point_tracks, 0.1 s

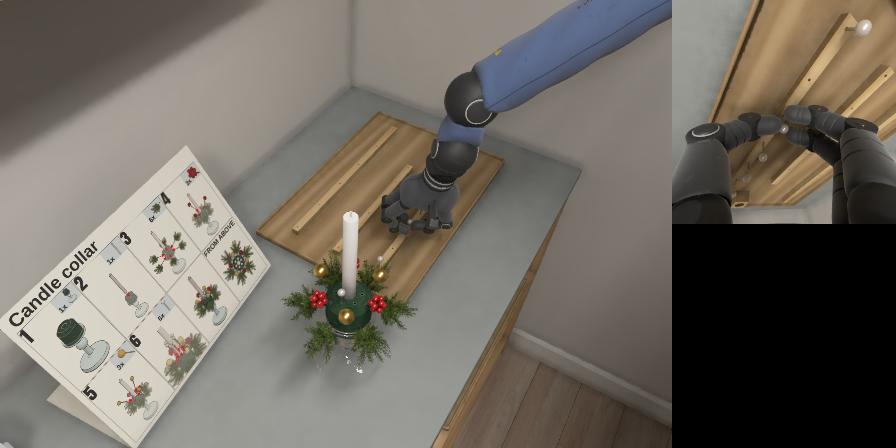R 153 5 1172, -18 49 85, -98 -19 -10, 3, tips 0 -14 158, 15 10 159, -15 13 160. Base. Camera 898, 0 -68 -73
0: (426.3, 195.0, 1.070)
1: (413.2, 226.6, 1.174)
2: (402.6, 224.5, 1.171)
3: (0.000, -0.014, 0.158)
4: (0.015, 0.010, 0.159)
5: (-0.015, 0.013, 0.160)
base: (0.000, 0.000, 0.000)

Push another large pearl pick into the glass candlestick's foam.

0: (426.7, 191.7, 1.063)
1: (412.8, 223.6, 1.167)
2: (403.4, 221.7, 1.165)
3: (0.000, -0.012, 0.157)
5: (-0.015, 0.011, 0.160)
